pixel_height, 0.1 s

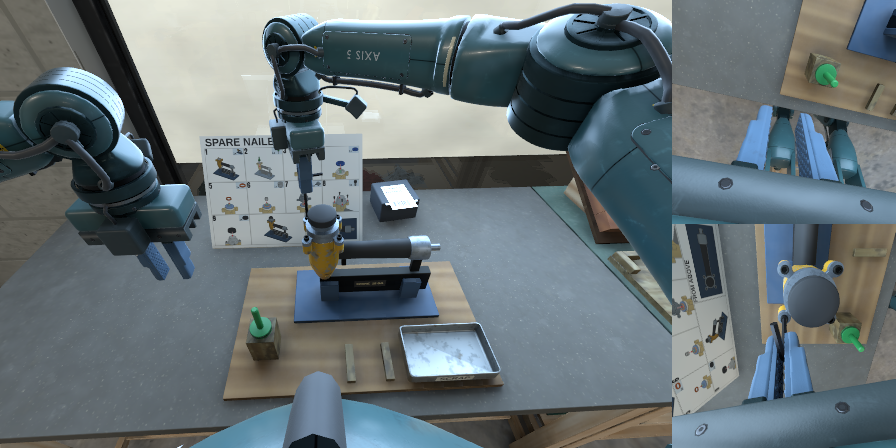R -53 284 416, 0 100 -1, 28 -1 -96, 4. L -218 303 243, 1 100 1, 100 -1 6, 24. Base. Head -3 42. Camera 593, 0 67 74, 100 0 0

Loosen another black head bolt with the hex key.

R304183308500446500496 L172267290 B500500500
